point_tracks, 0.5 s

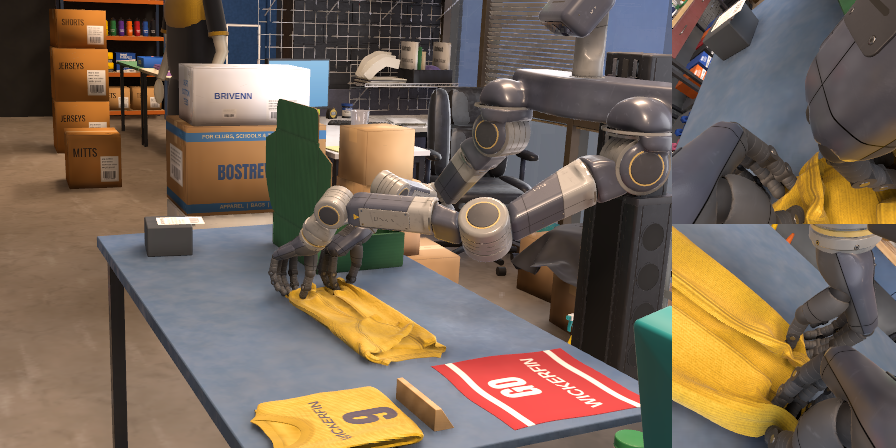R 11 133 1880, -7 97 22, -89 4 -46, 12, tips 15 34 124, 21 60 126, 4 61 125, -13 59 122, -27 61 109. L -81 140 1832, -5 97 25, 69 22 -69, 13, tips 15 -30 125, 21 -58 126, 4 -59 126, -13 -59 122, -28 -60 109. Base. Camera 1385, 3 -97 -23
0: (344.1, 230.7, 1.854)
1: (346.7, 283.9, 1.887)
2: (333.8, 285.0, 1.873)
3: (0.015, 0.034, 0.124)
4: (0.021, 0.060, 0.126)
5: (0.004, 0.061, 0.125)
6: (-0.013, 0.059, 0.122)
7: (-0.027, 0.061, 0.109)
10: (299.0, 234.8, 1.802)
11: (301.8, 291.6, 1.821)
12: (291.4, 287.3, 1.844)
13: (0.015, -0.030, 0.125)
14: (0.021, -0.058, 0.126)
15: (0.004, -0.059, 0.126)
16: (-0.013, -0.059, 0.122)
17: (-0.028, -0.060, 0.109)
base: (0.000, 0.000, 0.000)

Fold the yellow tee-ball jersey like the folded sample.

0: (342.2, 232.6, 1.852)
1: (343.1, 285.9, 1.884)
2: (335.0, 286.8, 1.875)
3: (0.015, 0.042, 0.124)
4: (0.021, 0.059, 0.125)
5: (0.004, 0.055, 0.125)
6: (-0.013, 0.049, 0.122)
7: (-0.028, 0.051, 0.109)
10: (300.3, 237.6, 1.799)
11: (301.3, 293.6, 1.821)
12: (295.0, 291.1, 1.835)
13: (0.015, -0.039, 0.124)
14: (0.021, -0.047, 0.124)
15: (0.004, -0.048, 0.125)
16: (-0.013, -0.049, 0.122)
17: (-0.028, -0.051, 0.109)
